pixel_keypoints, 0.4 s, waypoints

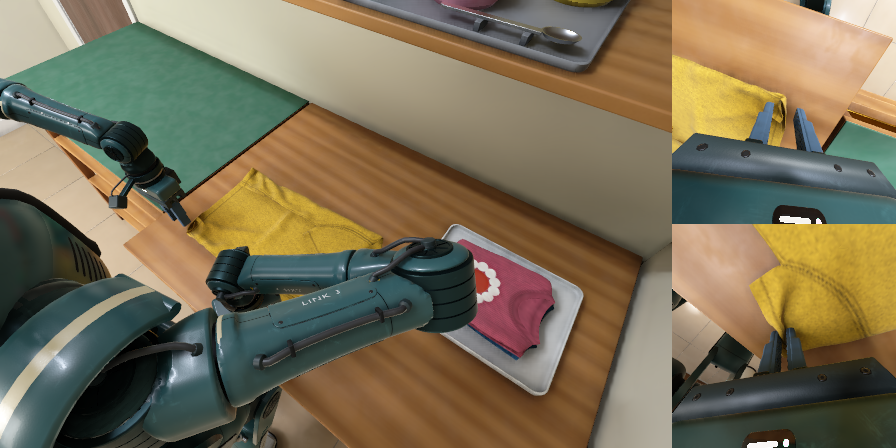R -153 198 697, 2 59 81, 91 -35 23, 9. L -361 -15 807, 16 66 74, -82 -33 47, 29. Base. Camera 1492, -1 -59 -81

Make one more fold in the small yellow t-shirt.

R409610502417651503428644501 L315430500 B500500500
